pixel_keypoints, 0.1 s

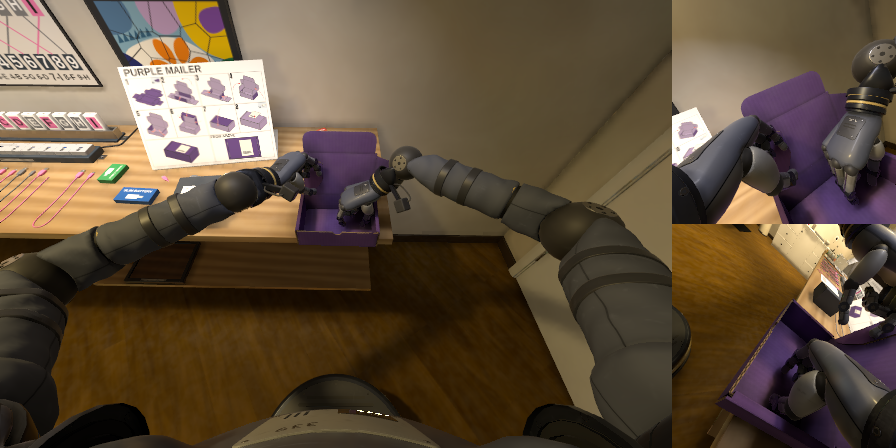R 47 -3 695, -1 61 79, -100 0 -1, 22, tips 15 21 124, 15 72 126, 7 44 75, -10 40 66, -22 39 60. L -52 -107 630, 47 25 85, -25 96 -14, 20, tips 15 -23 124, 15 -70 125, 7 -44 74, -10 -41 66, -21 -38 59. Base. Head 0 52. Camera 1362, 0 -62 -79

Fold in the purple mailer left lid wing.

R519460524521504519512504519t504506500i501496500m500500500r500500500l500500500 L448402507477448505481422507t500500500i499496501m500500500r500500500l500500500 B500500500 E499500
